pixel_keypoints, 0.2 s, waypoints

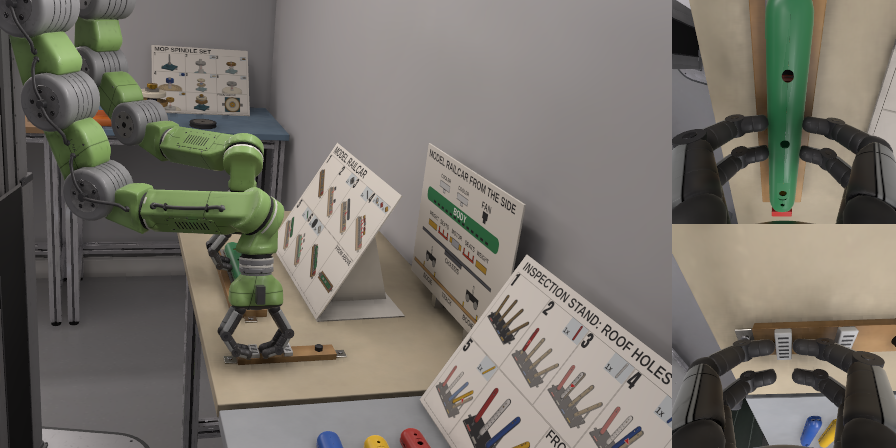R -142 234 1317, -2 100 8, 96 0 28, 17, tips 18 -16 130, 18 17 130, -18 16 130, -18 -16 130. L -211 98 1619, -9 94 33, 96 -1 28, 32, tips 18 25 129, 18 -23 129, -18 -23 129, -18 25 129. Base. Camera 681, 9 -94 -33

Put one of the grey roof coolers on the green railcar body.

R420597500411698501428697499t500502500i500496500m500496500r500504500 L405490501415567501388568500t500503501i500497500m500498500r500501500 B500500500
